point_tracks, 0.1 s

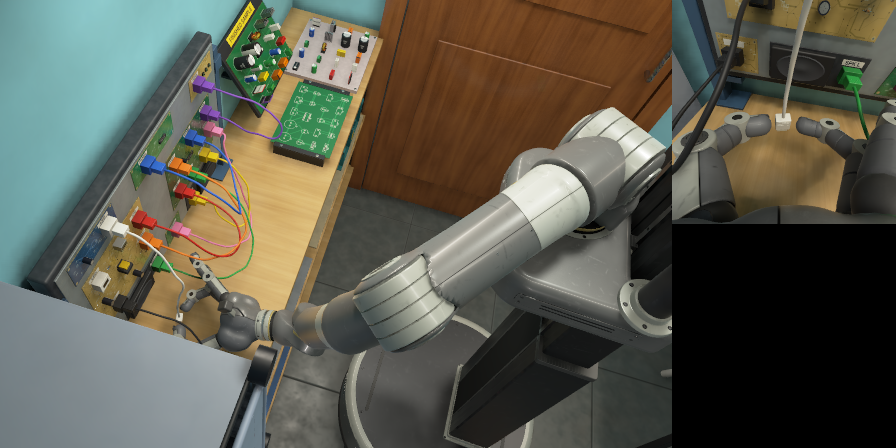R -316 190 1120, -97 -4 24, 16 -85 51, 28, tips 0 -27 158, 30 122 159, 0 24 160, -30 123 158. Base. Camera 1946, 11 -55 -83
0: (233.4, 321.5, 1.091)
1: (174.8, 328.1, 1.108)
2: (182.0, 305.9, 1.133)
3: (0.000, -0.027, 0.158)
4: (0.030, 0.122, 0.159)
5: (0.000, 0.024, 0.160)
6: (-0.030, 0.123, 0.158)
base: (0.000, 0.000, 0.000)

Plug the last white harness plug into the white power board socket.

0: (230.1, 319.5, 1.087)
1: (171.9, 327.1, 1.105)
2: (178.8, 304.9, 1.129)
4: (0.030, 0.126, 0.156)
6: (-0.030, 0.125, 0.157)
